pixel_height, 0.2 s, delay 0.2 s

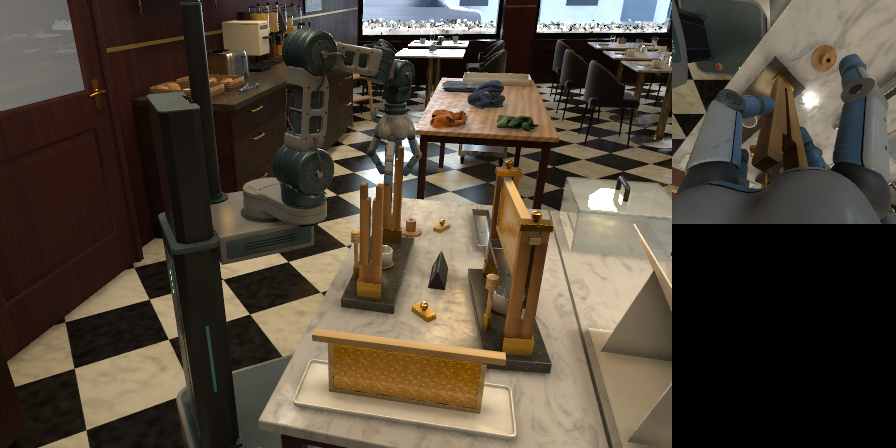R 156 467 1411, 0 100 0, 97 0 -25, 44, tips 0 -30 157, 97 0 156, 0 33 157, -97 0 156. Base. Camera 712, 0 41 91, 100 1 0

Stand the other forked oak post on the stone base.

R392169245500500500608t500443503i497500501m500552503r503500502 B500500500
